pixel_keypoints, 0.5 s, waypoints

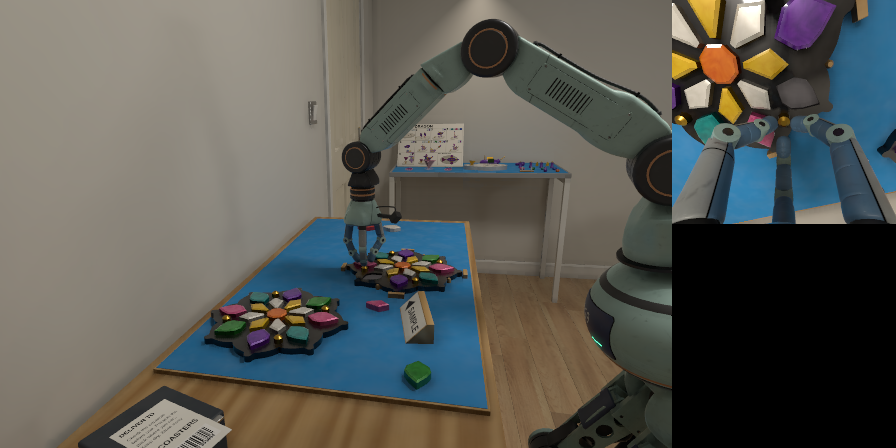R 70 84 1103, 4 96 27, -91 14 -38, 19, tips 0 -17 147, 15 9 146, -15 8 146. Base. Camera 433, -3 -96 -26

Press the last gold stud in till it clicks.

R526478500533547498522550501t500505500i496498500m504498500
